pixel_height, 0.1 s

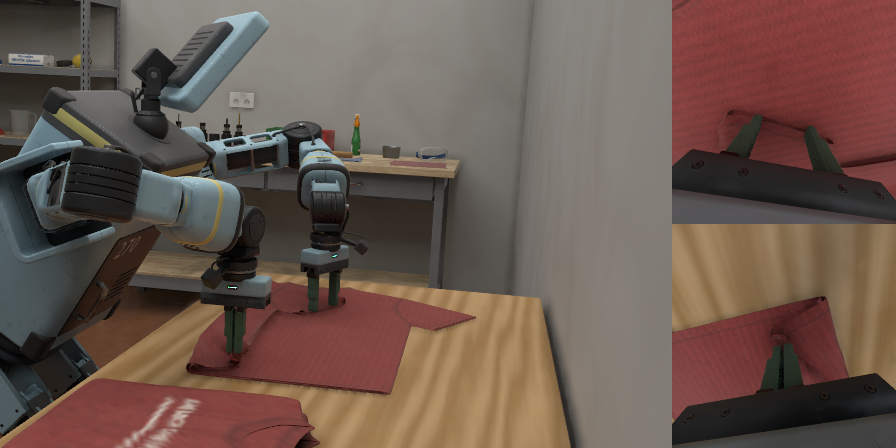R -151 450 1422, 0 100 0, -99 0 17, 3. L -4 469 1806, 1 100 0, -59 1 -81, 60. Base. Camera 492, 1 16 99, 100 -5 0

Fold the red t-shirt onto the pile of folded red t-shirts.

R234343043500500502498 L323301025
